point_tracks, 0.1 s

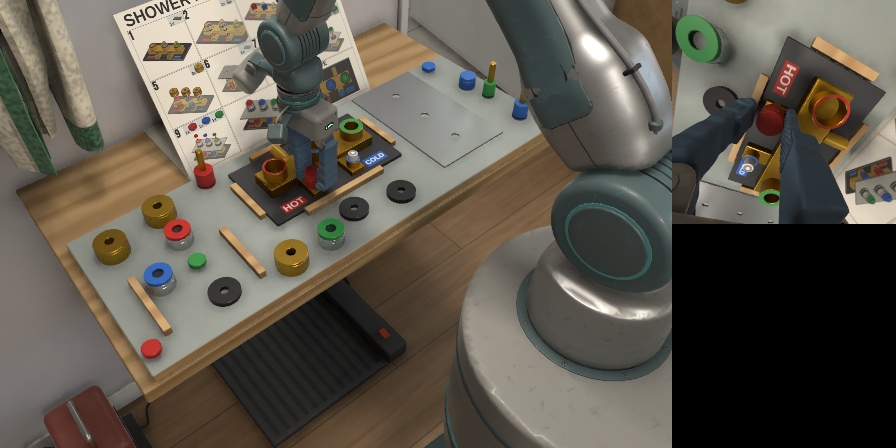R -49 -88 1057, 4 68 73, -73 -48 48, 35. Camera 773, -4 -68 -73
0: (299.8, 111.4, 0.969)
1: (317.6, 177.2, 1.043)
2: (293.9, 162.5, 1.070)

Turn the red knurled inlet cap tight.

0: (299.2, 110.8, 0.969)
1: (319.5, 178.1, 1.040)
2: (291.5, 160.9, 1.072)
